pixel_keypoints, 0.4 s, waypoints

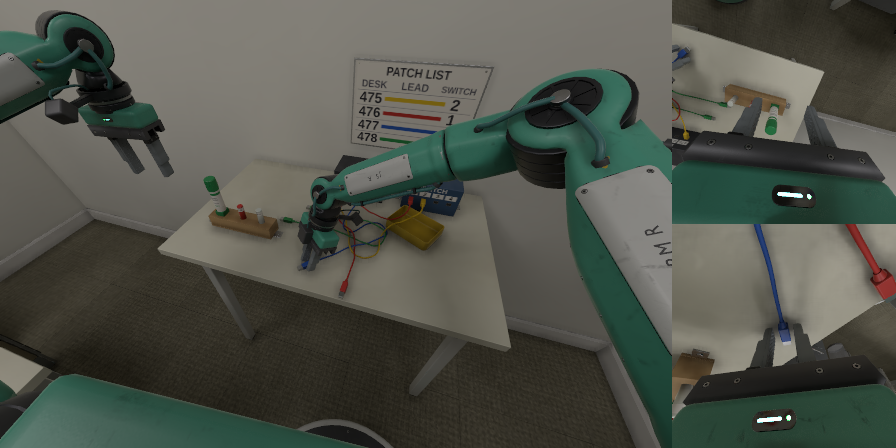R -72 97 643, -30 80 52, 49 60 -63, 27. L -376 -114 505, 1 72 69, -98 -13 15, 59. Camera 531, 0 -72 -69

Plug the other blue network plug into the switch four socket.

R484500503468546502475565502 L279323500
